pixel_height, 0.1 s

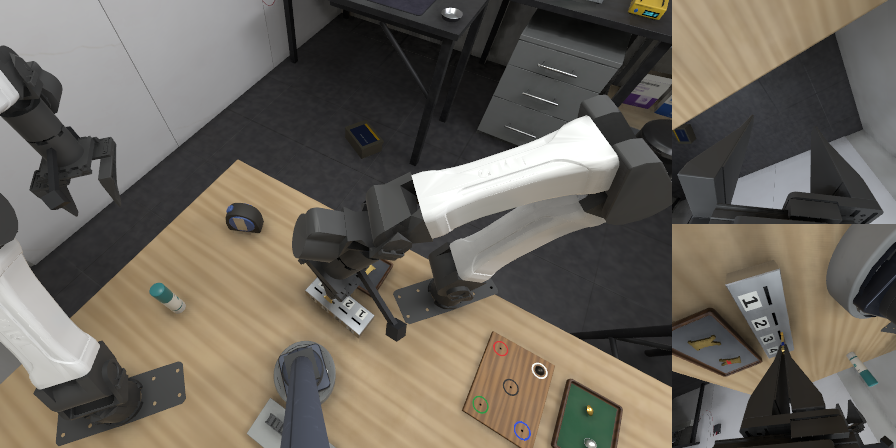R -6 575 210, -43 90 11, -61 -19 -77, 2. L -456 523 366, 2 100 -4, -96 1 -29, 75. Camera 631, 0 85 53, 100 0 0

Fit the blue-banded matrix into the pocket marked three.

R333293055501500500498
